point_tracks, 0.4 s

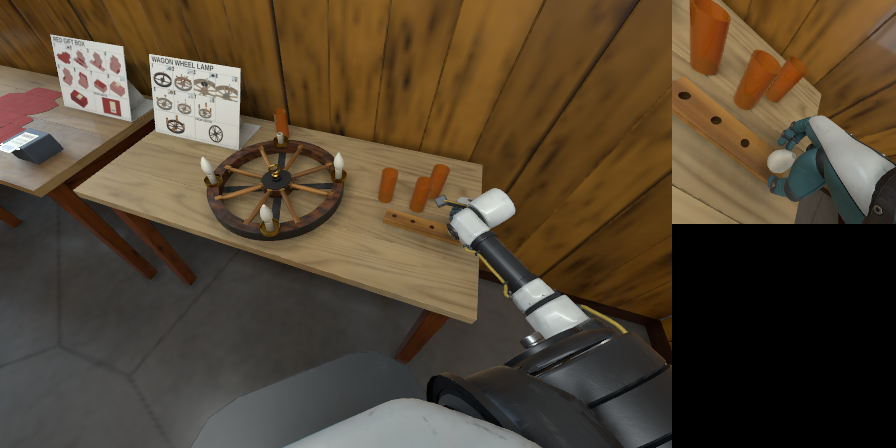R 356 5 820, 0 62 78, 28 -75 60, 47, tips 15 16 124, 24 78 125, 6 78 125, -10 40 66, -21 39 60. Base. Camera 1503, 0 -62 -78
0: (469.5, 196.8, 0.726)
1: (453.8, 233.4, 0.800)
2: (454.2, 216.4, 0.840)
3: (0.015, 0.016, 0.124)
4: (0.024, 0.078, 0.125)
5: (0.006, 0.078, 0.125)
6: (-0.010, 0.040, 0.066)
7: (-0.021, 0.039, 0.060)
base: (0.000, 0.000, 0.000)

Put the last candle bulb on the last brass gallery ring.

0: (468.8, 198.5, 0.731)
1: (453.3, 234.7, 0.805)
2: (453.8, 217.6, 0.845)
3: (0.014, 0.016, 0.124)
5: (0.006, 0.079, 0.125)
6: (-0.010, 0.041, 0.066)
